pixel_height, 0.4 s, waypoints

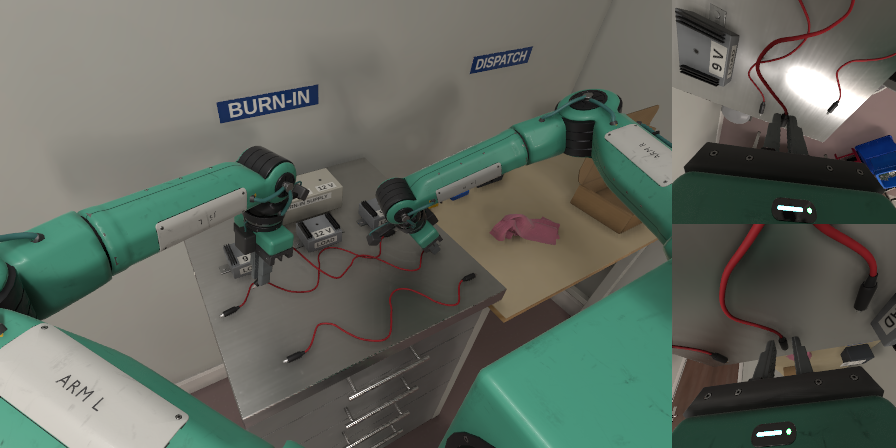R 241 631 647, 53 81 25, -43 0 90, 24. L -126 531 458, -13 99 -11, 68 1 -74, 10. Base. Camera 648, 1 66 75, 100 -2 0

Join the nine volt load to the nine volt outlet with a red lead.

R429245013500500500500 L260274118500500500490 B500500500
